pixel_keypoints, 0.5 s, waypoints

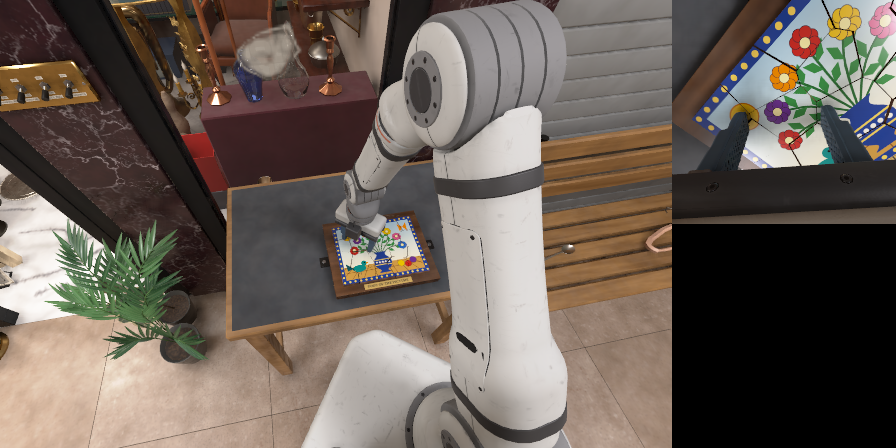R 57 44 805, 0 55 84, 86 42 -28, 64. Base. Head 26 57. Camera 739, 0 -55 -84

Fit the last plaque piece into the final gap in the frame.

R525467446 B500500500 E499500
